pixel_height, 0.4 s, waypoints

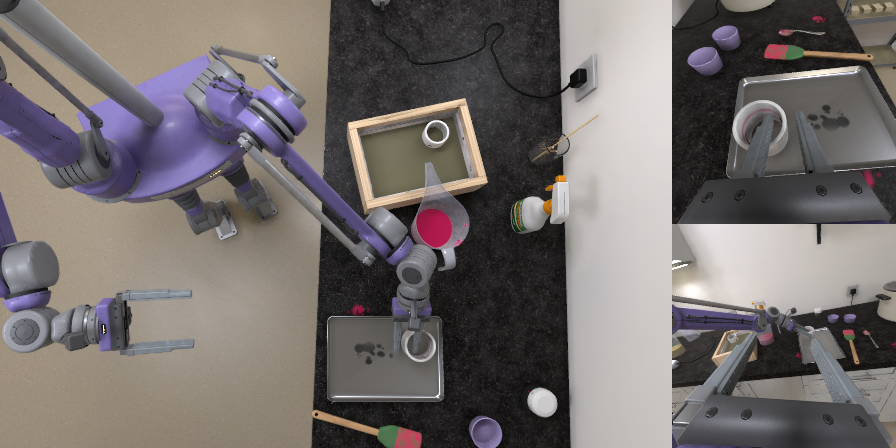R -258 814 -62, 98 19 5, -1 30 -95, 80. L 170 1092 -147, -1 64 -77, -100 0 1, 32. Camera 1147, 1 99 13, 100 -1 0

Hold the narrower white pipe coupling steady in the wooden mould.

R204315319498498502500 L407341085
